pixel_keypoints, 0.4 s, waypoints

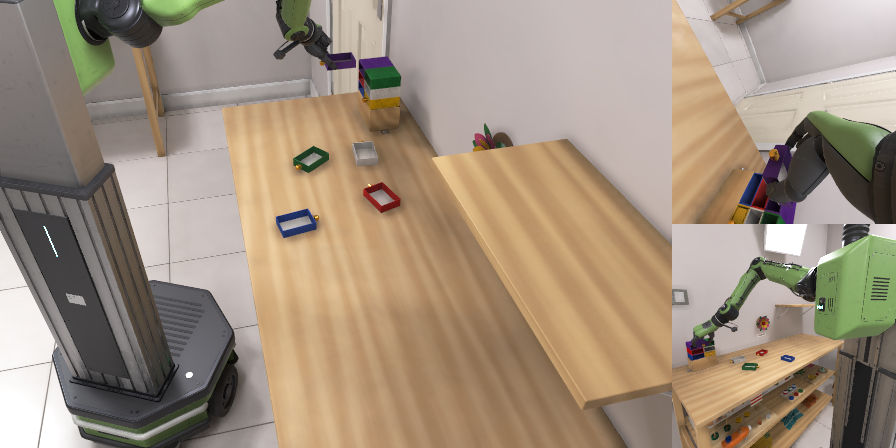R -17 -453 1627, 64 47 61, -24 -63 74, 33, tips 16 12 124, 15 76 125, 6 45 64, -10 42 58. Base. Camera 895, -1 -76 -65

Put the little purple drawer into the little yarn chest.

R465229514495275517492266510t500508500i500492499m500500500r500500500 B500500500
